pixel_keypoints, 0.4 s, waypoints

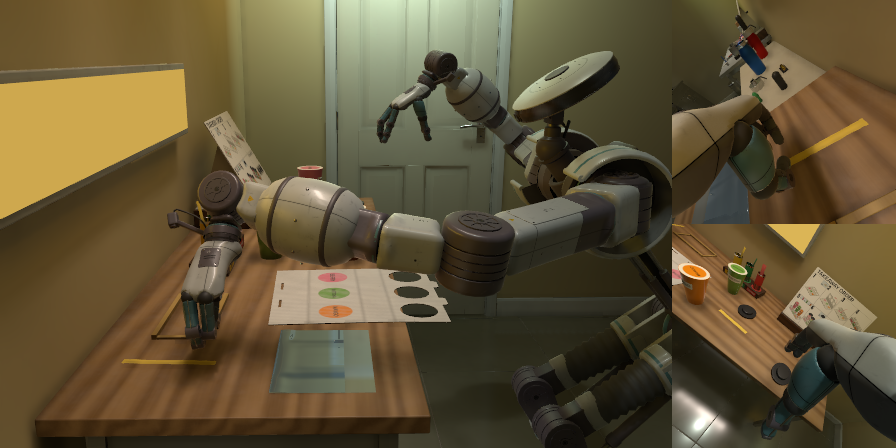R 221 -275 2054, 1 97 25, -98 6 -16, 119, tips 21 -14 152, 30 130 154, 6 130 155. L -221 199 1107, 1 97 25, 5 -25 97, 12, tips 24 -36 133, 26 -81 136, 8 -54 92. Base. Camera 1359, -1 -97 -25

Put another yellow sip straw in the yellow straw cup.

R569311500t500500500i500500500m500500500 L364609513371700515365715511t500499500i500501500m500500500 B500500500
